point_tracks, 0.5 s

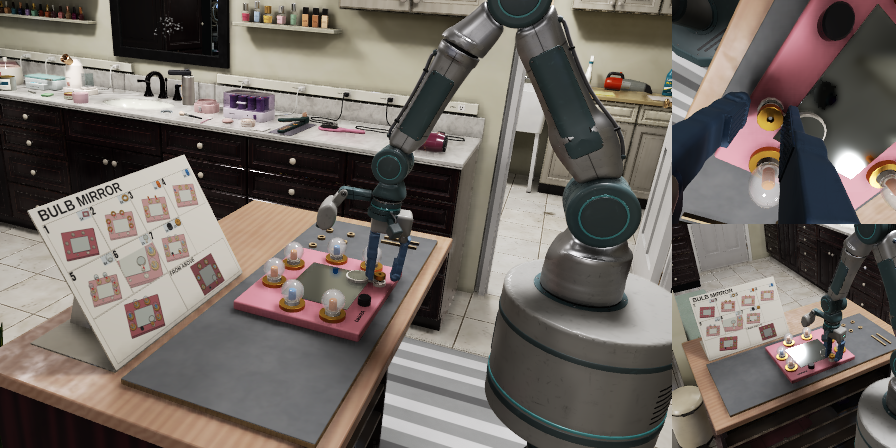R 82 106 1238, -13 92 37, -99 -15 0, 36. Base. Camera 609, 6 -93 -37
0: (381.8, 221.0, 1.193)
1: (385.5, 273.6, 1.238)
2: (360.1, 269.9, 1.238)
base: (0.000, 0.000, 0.000)

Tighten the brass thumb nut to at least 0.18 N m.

0: (383.8, 222.3, 1.189)
1: (382.1, 271.3, 1.249)
2: (371.3, 279.0, 1.201)
